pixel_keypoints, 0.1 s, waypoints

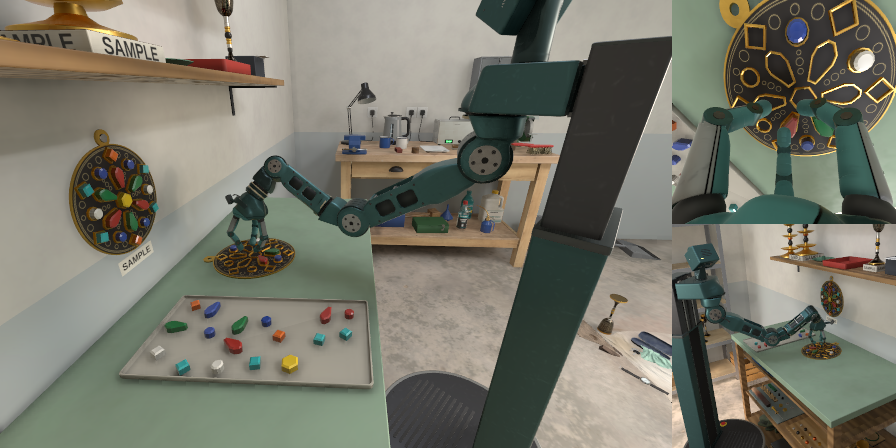R -258 63 914, -12 93 35, 87 -6 48, 35, tips 0 -26 152, 23 13 152, -22 13 152. Base. Camera 478, 0 -92 -40

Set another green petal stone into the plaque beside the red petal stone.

R409491397401556401418550404t500501500i500500500m499500500 B500500500
